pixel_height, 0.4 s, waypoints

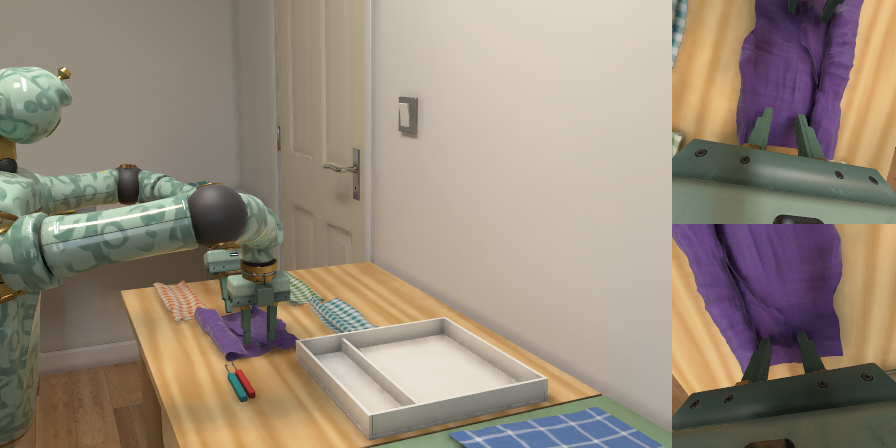R -152 497 1288, -4 100 6, 92 1 39, 36. L -211 487 1434, 16 92 -37, -92 0 -40, 32. Base. Camera 521, 0 21 98, 100 1 0

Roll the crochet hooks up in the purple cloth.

R258336021501500500500 L238306031500500500500 B500500500
